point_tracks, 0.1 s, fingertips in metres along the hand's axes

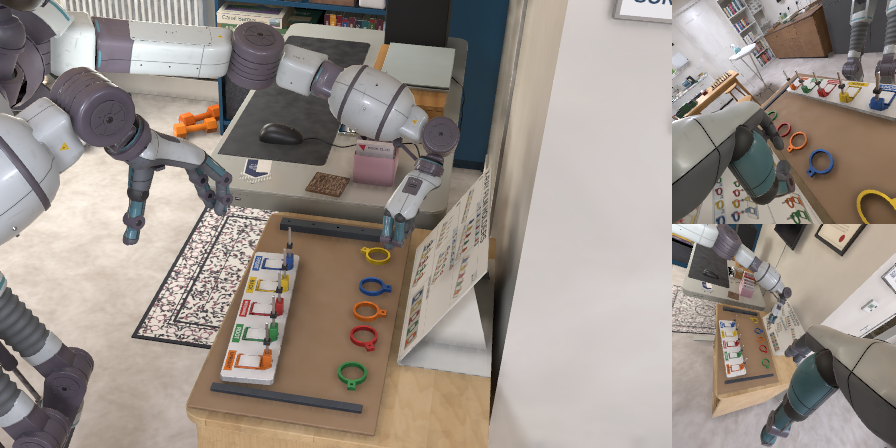R -239 -11 1287, -3 83 55, 75 -35 57, 119, tips 21 -14 152, 30 130 154, 6 130 155. L 137 44 1927, -6 84 53, 49 -44 75, 10, tips 24 -37 133, 26 -79 135, 9 -54 92. Camera 1230, 3 -83 -55
0: (167.2, 143.9, 1.220)
1: (131.7, 232.2, 1.247)
2: (211.9, 200.1, 1.326)
3 thumb: (0.021, -0.014, 0.152)
4 index: (0.030, 0.130, 0.154)
5 middle: (0.006, 0.130, 0.155)
10: (402.6, 196.1, 1.863)
11: (399.9, 239.7, 1.938)
12: (394.1, 245.8, 1.915)
13 thumb: (0.024, -0.037, 0.133)
14 index: (0.026, -0.079, 0.135)
15 middle: (0.009, -0.054, 0.092)

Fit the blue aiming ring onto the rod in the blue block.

0: (167.2, 143.4, 1.221)
1: (131.7, 231.7, 1.247)
2: (211.8, 199.7, 1.327)
10: (403.1, 208.9, 1.882)
11: (399.9, 251.4, 1.957)
12: (398.1, 258.6, 1.932)
15 middle: (0.008, -0.054, 0.092)
